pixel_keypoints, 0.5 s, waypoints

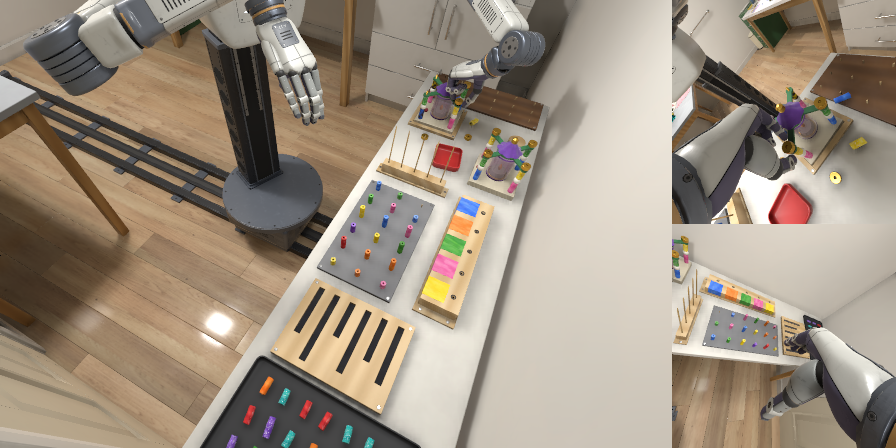R -69 -242 696, -4 58 81, 61 66 -44, 96, tips 15 -12 123, 21 106 124, 4 106 125, -13 107 122, -28 104 102. L 342 -344 997, -4 58 81, 62 65 -43, 14, tips 15 -26 124, 15 -68 125, 6 -43 74, -10 -40 66, -22 -39 59. Base. Camera 1517, 4 -58 -81

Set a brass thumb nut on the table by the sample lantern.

R460218500 L637251500625315503619310497t501484496i502516497m500500497r500500497l501500498 B500500500
